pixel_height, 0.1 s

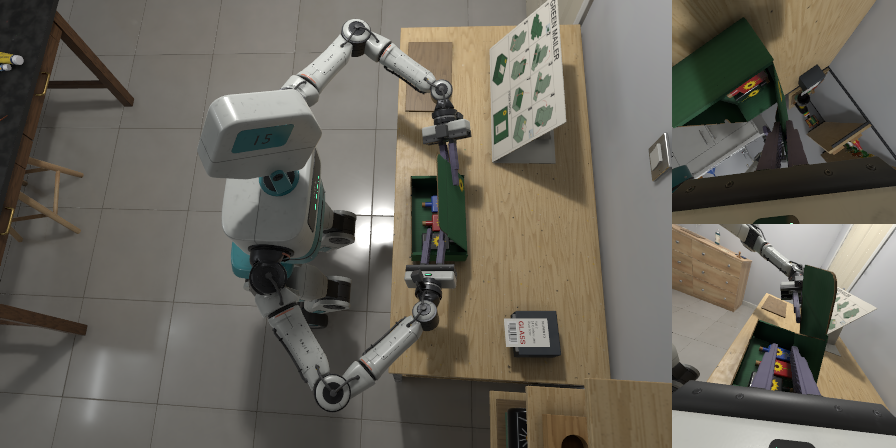R 113 1463 447, 17 33 93, 96 -27 -8, 24. L 166 1445 595, 8 28 -96, 90 -44 -6, 9. Base. Camera 1606, -11 94 31, 99 11 0

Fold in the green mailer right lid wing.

R431243140500500495476 L446182152498502481491 B500500500
